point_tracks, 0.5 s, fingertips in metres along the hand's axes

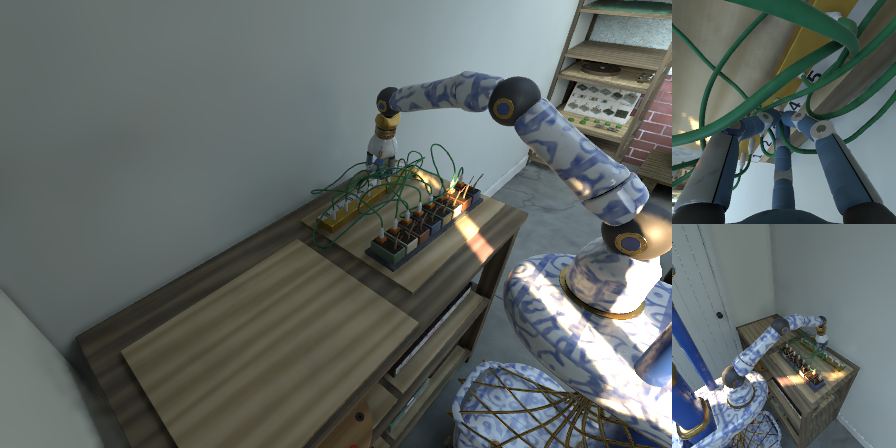R 134 -161 1153, -4 66 75, -73 -54 43, 1, tips 0 -14 147, 5 2 148, -6 2 148. Base. Camera 1537, -3 -78 -63
0: (382.3, 141.4, 1.063)
1: (379.6, 174.1, 1.148)
2: (374.5, 171.0, 1.158)
3 thumb: (0.000, -0.014, 0.147)
4 index: (0.005, 0.002, 0.148)
5 middle: (-0.006, 0.002, 0.148)
base: (0.000, 0.000, 0.000)

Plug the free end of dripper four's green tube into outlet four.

0: (381.9, 143.0, 1.069)
1: (379.4, 175.4, 1.155)
2: (374.6, 172.4, 1.164)
3 thumb: (0.000, -0.005, 0.143)
4 index: (-0.008, -0.005, 0.140)
5 middle: (0.008, -0.005, 0.139)
